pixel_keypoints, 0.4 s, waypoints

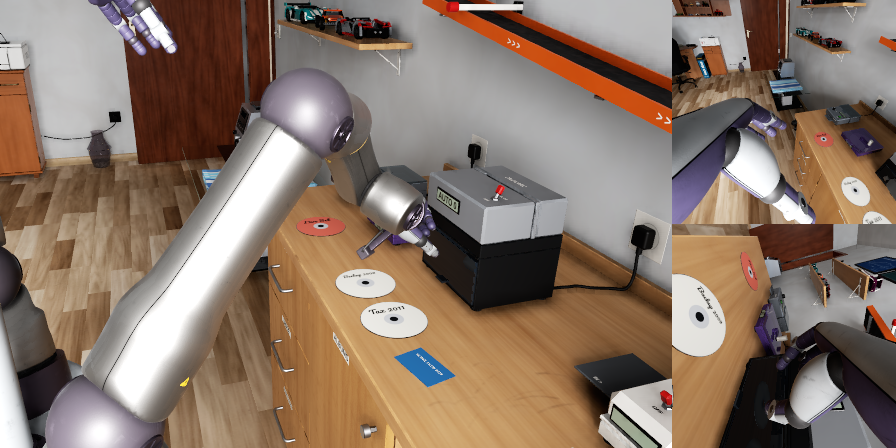R 168 30 1095, 58 54 61, -26 -59 77, 21, tips 17 21 137, 25 81 138, 6 36 98, -11 31 88. L -247 -264 841, 52 69 51, 36 37 -86, 106, tips 17 12 136, 28 -115 137, 6 -116 138, -18 -116 134. Camera 559, 1 -92 -39

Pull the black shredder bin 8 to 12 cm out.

R542514530586573517577552522t500500500i500500500m500500500r500500500 L267124500333231500323218500
